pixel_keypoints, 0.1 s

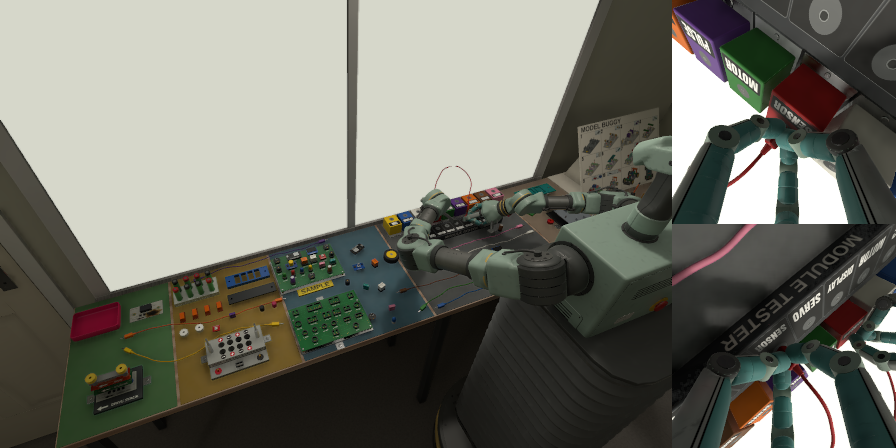R 525 -22 1580, -55 22 81, -58 -80 -17, 0, tips 0 -2 139, 10 4 144, -11 4 144. L 386 -66 1605, 17 3 99, -16 99 0, 0, tips 0 0 138, 10 -1 143, -10 0 143. Base. Camera 1099, -2 -74 -67

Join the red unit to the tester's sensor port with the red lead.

R655480502631493501629490502t500503498i488494493m513494493 L596471502594480502594468502t500498499i480507487m519507487 B500500500
